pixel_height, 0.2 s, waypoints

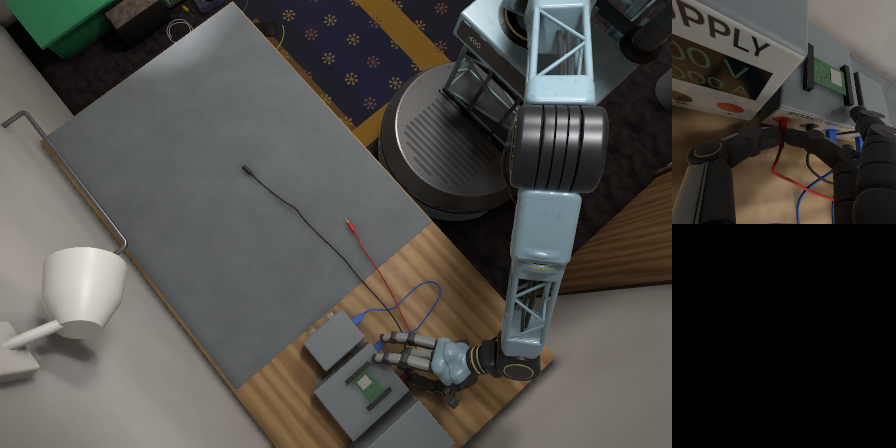R 171 1157 -128, -69 69 -22, -62 -42 66, 3, tips 0 -16 159, 30 95 176, 0 11 161, -30 95 176. Camera 1207, 0 98 20, 100 0 0

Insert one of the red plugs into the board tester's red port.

R407373050500500500497t500502499i500500500m500495498r500500500
